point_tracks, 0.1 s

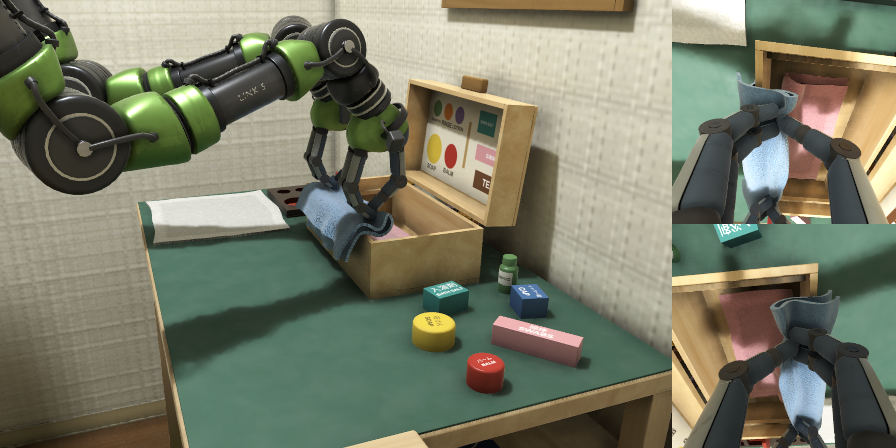R 59 -25 908, 0 94 34, -94 12 -32, 0, tips 0 6 139, 12 14 145, -12 14 145. L 2 -77 1054, 0 94 34, 94 -11 32, 0, tips 0 4 140, 12 -14 144, -12 -11 144. Base. Camera 397, 0 -94 -34
0: (376.9, 124.9, 0.867)
1: (381.5, 205.2, 0.912)
2: (368.9, 206.7, 0.905)
3: (0.000, 0.006, 0.139)
4: (0.012, 0.014, 0.145)
5: (-0.012, 0.014, 0.145)
10: (336.6, 107.4, 1.014)
11: (341.7, 177.5, 1.058)
12: (330.7, 178.5, 1.051)
13: (0.000, 0.004, 0.140)
14: (0.012, -0.014, 0.144)
15: (-0.012, -0.011, 0.144)
base: (0.000, 0.000, 0.000)

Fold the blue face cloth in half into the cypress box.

0: (385.6, 130.5, 0.874)
1: (389.9, 209.9, 0.919)
2: (377.5, 211.5, 0.912)
3: (0.000, 0.023, 0.126)
4: (0.012, -0.006, 0.135)
5: (-0.012, -0.007, 0.135)
10: (344.3, 111.6, 1.021)
11: (349.2, 181.0, 1.065)
12: (338.3, 182.1, 1.059)
13: (0.000, -0.015, 0.128)
14: (0.012, 0.005, 0.136)
15: (-0.012, 0.009, 0.135)
